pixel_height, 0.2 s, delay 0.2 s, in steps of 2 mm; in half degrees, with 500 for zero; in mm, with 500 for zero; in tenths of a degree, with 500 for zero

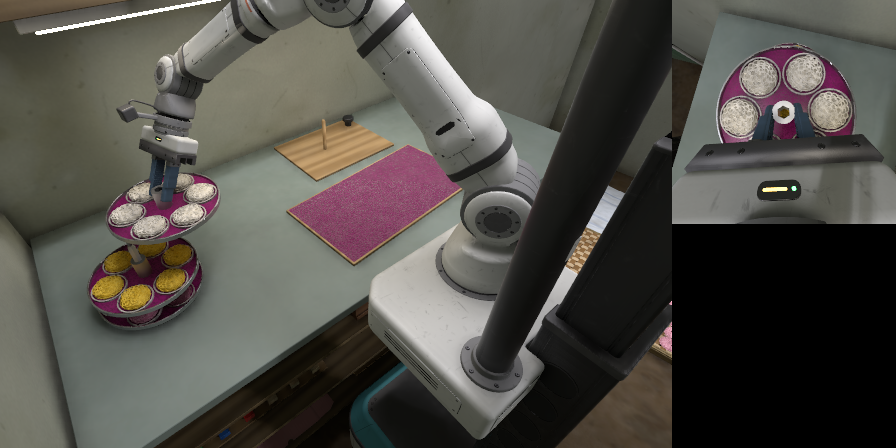R -368 452 614, -30 85 -44, -84 0 55, 27. Base. Camera 1469, -3 67 74, 100 4 0

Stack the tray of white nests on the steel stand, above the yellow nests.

R126210508500483501473
